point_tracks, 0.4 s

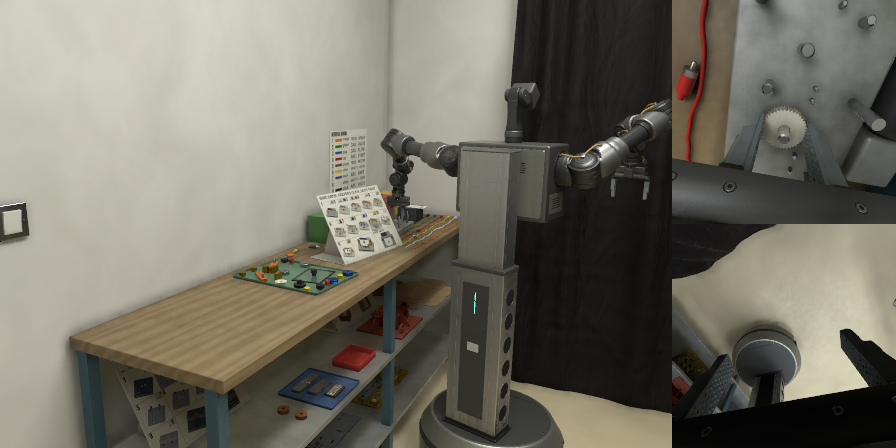R 1212 -119 2296, 0 98 20, 73 14 -67, 110. L 317 -23 2841, 0 98 20, -91 -8 41, 40. Base. Camera 612, 0 -98 -20
0: (630.9, 165.1, 2.272)
1: (611.0, 192.6, 2.339)
2: (645.1, 195.8, 2.253)
10: (397.3, 195.4, 2.817)
11: (391.3, 218.1, 2.853)
12: (402.5, 219.0, 2.829)
base: (0.000, 0.000, 0.000)

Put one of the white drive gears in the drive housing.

0: (630.9, 165.2, 2.272)
1: (611.1, 192.6, 2.339)
2: (645.1, 195.8, 2.253)
10: (397.3, 196.9, 2.817)
11: (394.9, 219.9, 2.847)
12: (398.8, 220.2, 2.838)
